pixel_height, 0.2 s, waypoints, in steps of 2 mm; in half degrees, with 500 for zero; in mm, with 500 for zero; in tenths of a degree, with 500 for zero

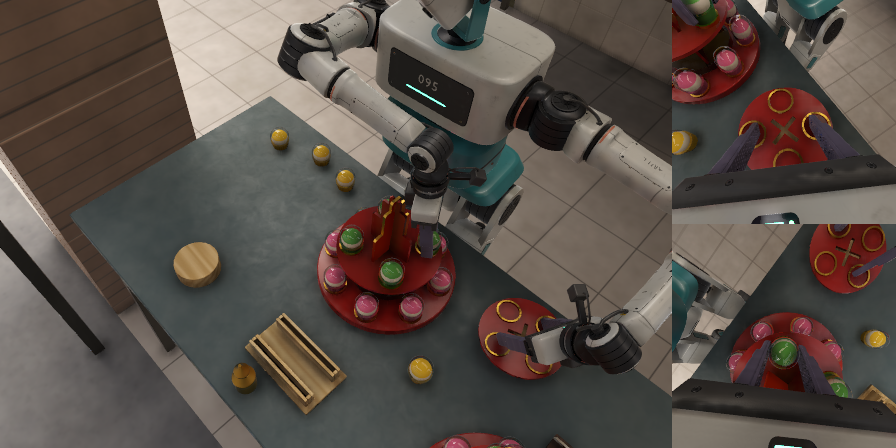R 199 922 640, 13 99 -4, -28 0 -96, 49. L 383 992 469, -17 85 50, 95 0 32, 90. Base. Camera 1832, 0 80 60, 100 0 0

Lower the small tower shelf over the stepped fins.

R428240455500500500511 L524331419500500500466 B500500500
